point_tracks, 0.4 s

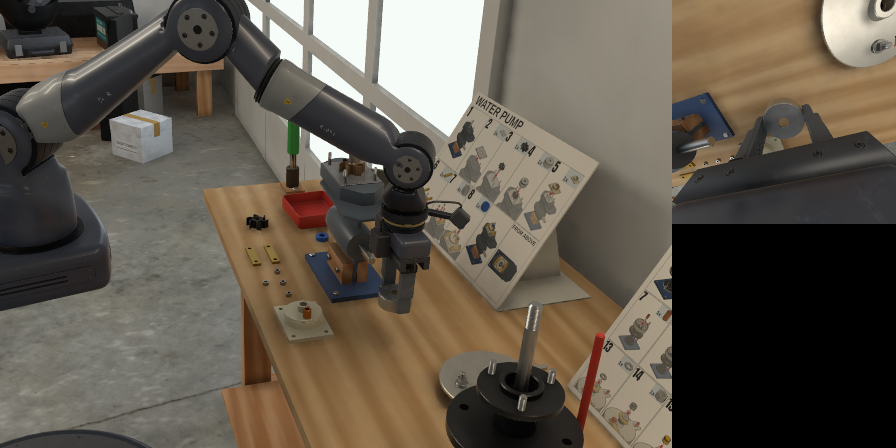R 92 110 1185, -6 90 44, 31 43 -85, 52. Base. Camera 700, 4 -90 -43
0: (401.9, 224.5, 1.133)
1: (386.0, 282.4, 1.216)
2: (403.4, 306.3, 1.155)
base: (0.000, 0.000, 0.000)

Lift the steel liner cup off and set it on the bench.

0: (399.4, 265.5, 1.159)
1: (385.5, 321.3, 1.238)
2: (400.1, 343.0, 1.185)
